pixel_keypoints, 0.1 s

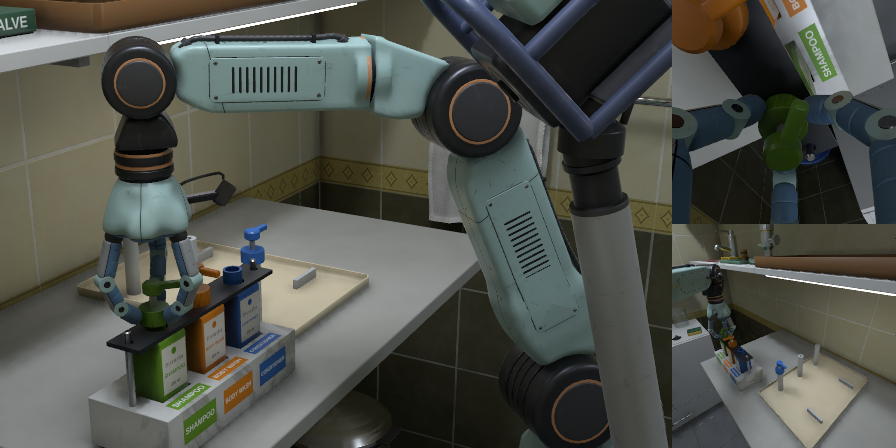R -197 90 1035, 0 94 33, 4 33 -94, 28, tips 0 -22 145, 19 10 145, -19 11 145. Base. Camera 1428, 0 -95 -32

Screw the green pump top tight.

R311470501328619493309636510t500506498i493496497m507495497 B500500500
